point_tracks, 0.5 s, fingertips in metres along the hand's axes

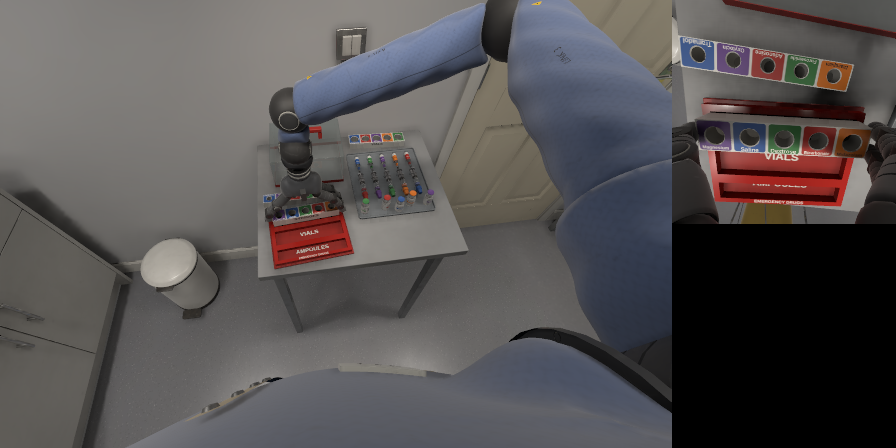R -92 -35 949, 1 54 84, 98 -18 11, 152, tips 0 -111 164, 15 110 164, -15 111 164. Base. Head -8 57. Camera 1672, 0 -54 -84
0: (300.6, 186.2, 0.848)
1: (276.2, 216.5, 0.940)
2: (332.3, 206.3, 0.959)
3 thumb: (0.000, -0.111, 0.164)
4 index: (0.015, 0.110, 0.164)
5 middle: (-0.015, 0.111, 0.164)
base: (0.000, 0.000, 0.000)
head: (-0.142, 1.000)

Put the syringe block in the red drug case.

0: (301.0, 189.1, 0.859)
1: (276.8, 218.7, 0.951)
2: (332.2, 208.7, 0.969)
3 thumb: (0.000, -0.101, 0.169)
4 index: (0.015, 0.101, 0.169)
5 middle: (-0.015, 0.104, 0.169)
head: (-0.142, 0.997)
